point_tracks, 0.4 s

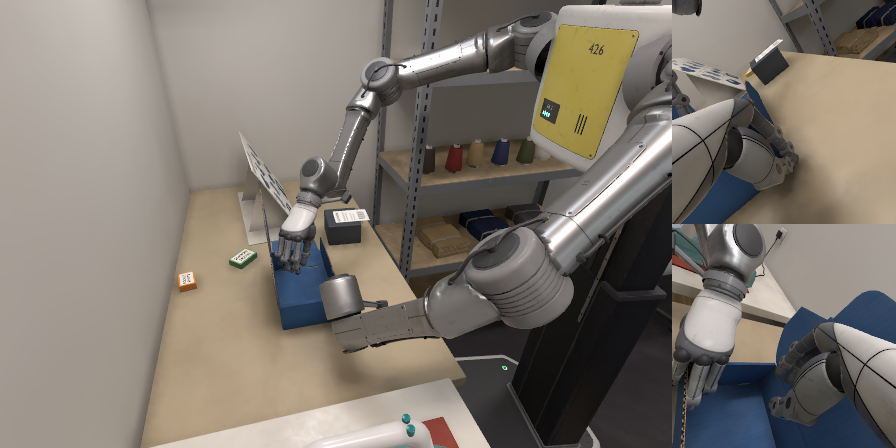R -91 101 928, -7 93 37, -43 31 -85, 27, tips 15 29 135, 25 72 136, 6 72 135, -11 72 131. L 16 231 935, 0 78 62, 9 62 -78, 4, tips 19 -51 131, 26 -54 135, 4 -88 137, -12 -66 132. Base. Camera 700, 0 -86 -51
0: (300.1, 218.5, 0.884)
1: (303.3, 259.6, 0.948)
2: (293.6, 267.1, 0.908)
3: (0.015, 0.029, 0.135)
4: (0.025, 0.072, 0.136)
5: (0.006, 0.072, 0.135)
6: (-0.011, 0.072, 0.131)
10: (342.1, 282.3, 0.860)
11: (342.0, 318.8, 0.926)
12: (341.0, 311.0, 0.945)
13: (0.019, -0.051, 0.131)
14: (0.026, -0.054, 0.135)
15: (0.004, -0.088, 0.137)
16: (-0.012, -0.066, 0.132)
base: (0.000, 0.000, 0.000)

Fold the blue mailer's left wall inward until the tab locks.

0: (297.9, 228.4, 0.866)
1: (300.2, 269.1, 0.932)
2: (295.6, 278.4, 0.889)
10: (342.3, 282.4, 0.860)
11: (342.0, 318.1, 0.927)
12: (341.1, 311.6, 0.943)
13: (0.025, -0.079, 0.113)
14: (0.017, -0.026, 0.119)
15: (0.006, -0.089, 0.137)
16: (-0.012, -0.052, 0.125)
